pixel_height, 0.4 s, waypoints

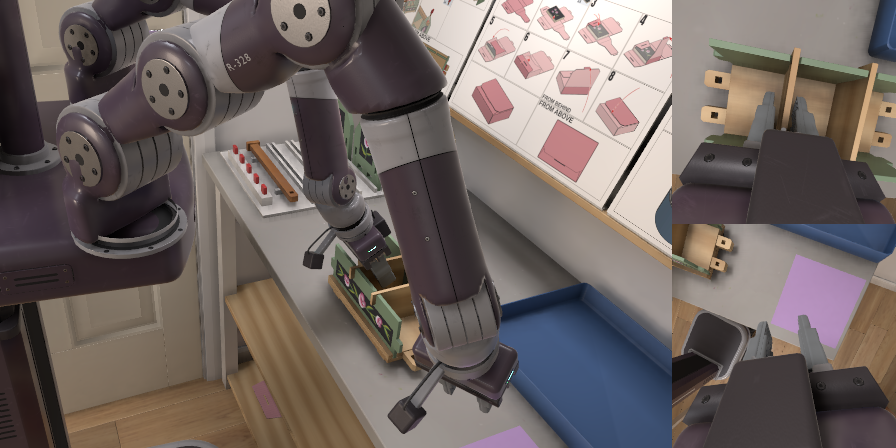R 190 551 537, 28 87 41, 82 0 -57, 34. L 122 669 912, 45 87 21, 43 0 -90, 24. Base. Camera 734, 4 53 85, 100 -7 0

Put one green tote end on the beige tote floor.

R469388183 L383249111500499500500 B500500500
